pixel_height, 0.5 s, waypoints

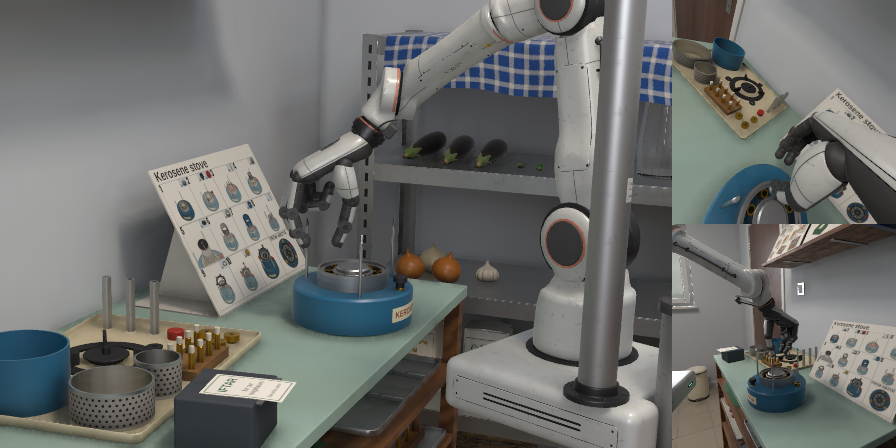R -16 440 1923, 1 100 -2, -100 1 3, 37, tips 21 38 177, 34 96 178, 9 96 178, -14 57 94, -30 55 84. Base. Camera 607, 0 21 98, 100 -2 0

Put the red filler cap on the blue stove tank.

R293247147502541500499t500500500m500500500r500501499l500500500 B500500500
